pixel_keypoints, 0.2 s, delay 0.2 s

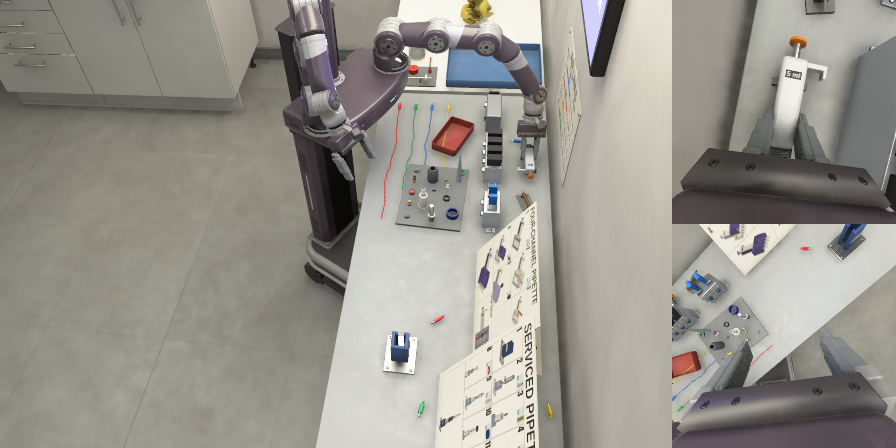R 70 -173 1890, 44 74 50, -65 65 -40, 94. L 696 -250 2305, 4 89 45, -99 -4 16, 31. Base. Camera 1707, -10 -64 -76

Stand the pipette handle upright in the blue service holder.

R505362500535394500510429500 L695334483688382483695382485 B500500500
